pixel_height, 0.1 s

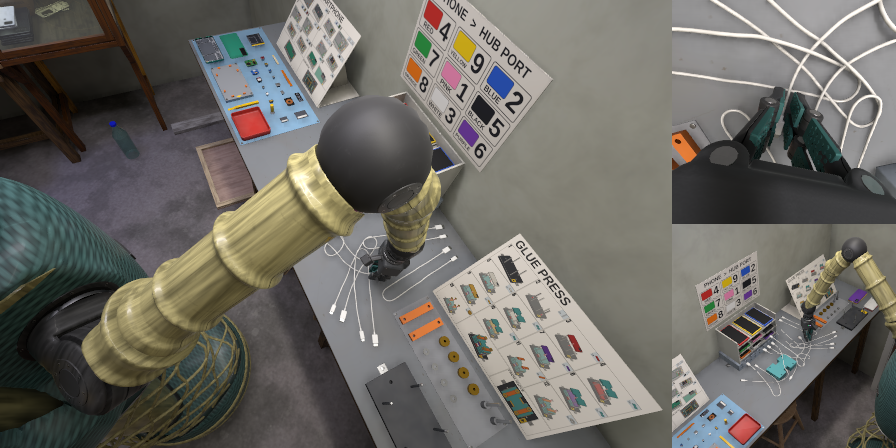R 218 924 346, -8 100 0, 10 0 100, 11. Base. Camera 943, 9 87 48, 100 -10 0

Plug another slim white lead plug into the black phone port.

R379270038500500500489 B500500500
